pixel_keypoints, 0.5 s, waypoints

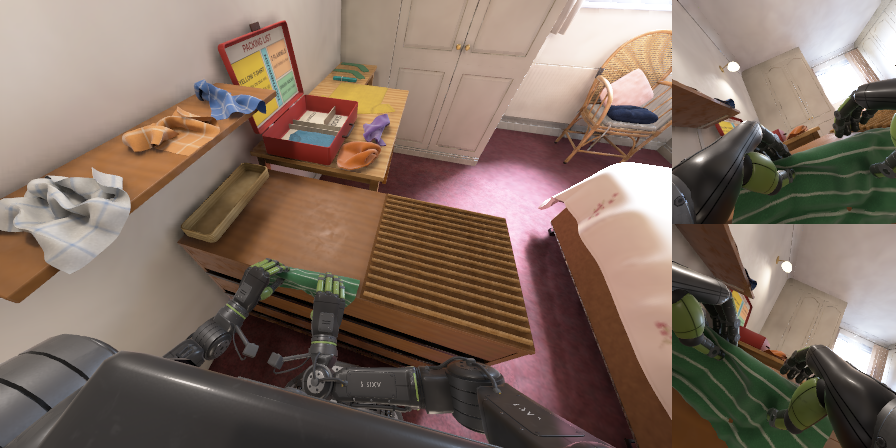R -40 181 631, -6 -27 96, 18 -95 -26, 53, tips 15 13 124, 21 80 125, 4 81 125, -13 81 121, -27 83 109. L -148 141 638, 53 -14 84, -18 95 27, 6, tips 15 -36 125, 21 -60 126, 4 -53 125, -12 -59 122, -28 -57 109. Base. Head 12 50. Camera 1308, 0 -64 -77

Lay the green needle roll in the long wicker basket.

R487618490482608485487575511t500502500i500499500m500499500r500496500l500496500 L411596500447576498448568502t503479492i500511495m500507497r500509500l500505500 B500500500 E499500
